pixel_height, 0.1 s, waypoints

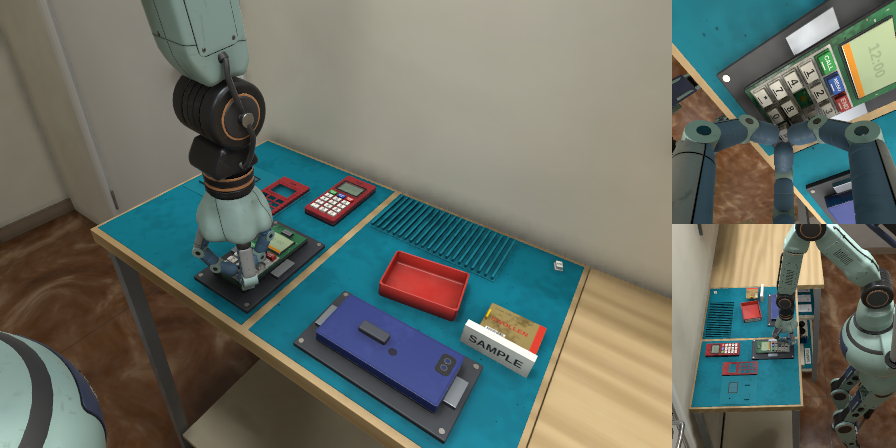R -116 438 443, 0 100 0, 100 0 -10, 9, tips 0 -14 132, 11 6 132, -10 6 132. Base. Camera 471, 2 61 79, 100 -4 0

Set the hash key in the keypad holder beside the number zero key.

R242275030500499500491t500506496i492494494m508496495 B500500500
